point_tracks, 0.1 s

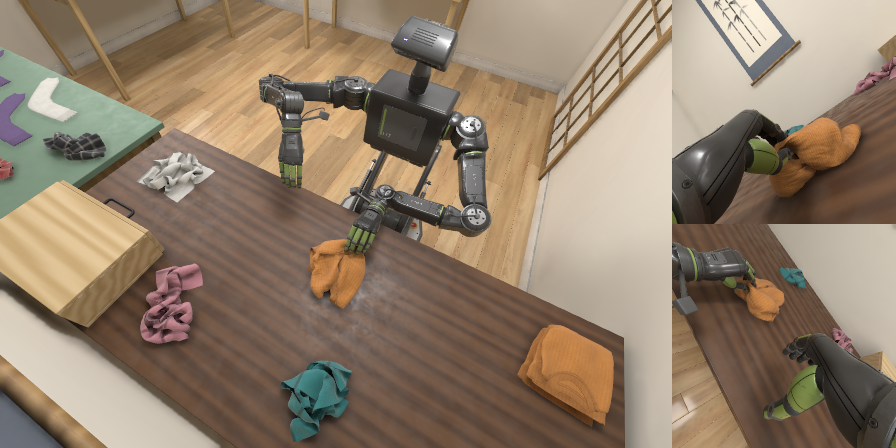R -128 -170 1009, -5 56 83, 2 83 -56, 86, tips 15 -3 125, 21 97 125, 4 97 125, -12 98 121, -28 97 106. L 46 76 955, -41 90 12, 27 -1 96, 0, tips 19 -46 122, 22 -61 128, 5 -52 125, -12 -47 122, -27 -50 110. Base. Camera 886, 5 -56 -83
0: (294.9, 145.1, 0.910)
1: (297.9, 161.4, 1.038)
2: (296.4, 184.4, 0.979)
3: (0.015, -0.003, 0.125)
4: (0.021, 0.097, 0.125)
5: (0.004, 0.097, 0.125)
6: (-0.012, 0.098, 0.121)
7: (-0.028, 0.097, 0.106)
10: (365.3, 212.7, 0.940)
11: (350.2, 246.6, 0.965)
12: (348.8, 247.1, 0.946)
13: (0.019, -0.046, 0.122)
14: (0.022, -0.061, 0.128)
15: (0.005, -0.052, 0.125)
16: (-0.012, -0.047, 0.122)
17: (-0.027, -0.050, 0.110)
base: (0.000, 0.000, 0.000)

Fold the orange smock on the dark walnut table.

0: (295.0, 145.1, 0.910)
1: (297.9, 161.4, 1.039)
2: (296.4, 184.5, 0.979)
3: (0.015, -0.004, 0.124)
4: (0.021, 0.098, 0.125)
5: (0.004, 0.098, 0.125)
7: (-0.028, 0.098, 0.106)
10: (366.1, 212.1, 0.955)
11: (351.3, 245.7, 0.977)
12: (350.0, 246.1, 0.958)
13: (0.021, -0.078, 0.101)
14: (0.019, -0.029, 0.113)
15: (0.005, -0.042, 0.119)
17: (-0.027, -0.049, 0.110)
